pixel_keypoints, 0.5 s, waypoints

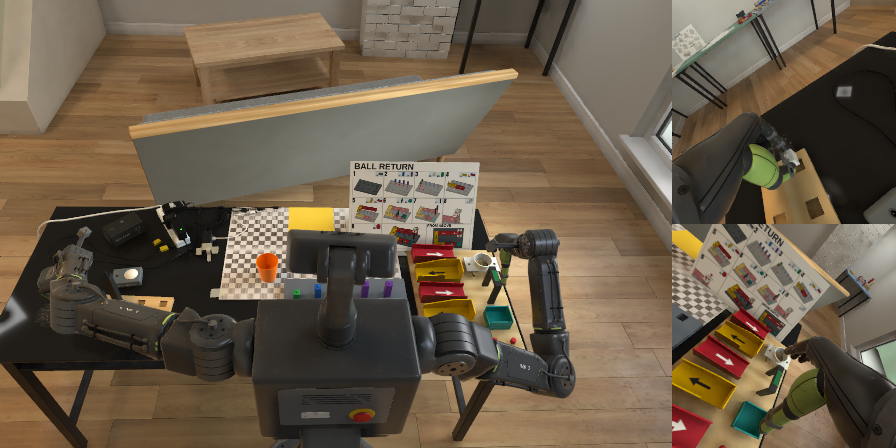R 442 111 1357, -5 71 70, -5 -70 71, 96, tips 15 -12 123, 21 106 124, 4 106 125, -13 107 122, -28 104 102. L -770 186 1417, -4 57 82, 100 4 3, 6, tips 15 -30 124, 16 -60 125, 6 -43 69, -10 -40 61, -21 -39 55. Base. Camera 1247, 5 -70 -71

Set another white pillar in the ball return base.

R672513500665583500653536500t500500500i500500500m500500500r500500500l500500500 L198513424223550429215550430t502486496i502513496m500500495r500499496l499499496 B500500500
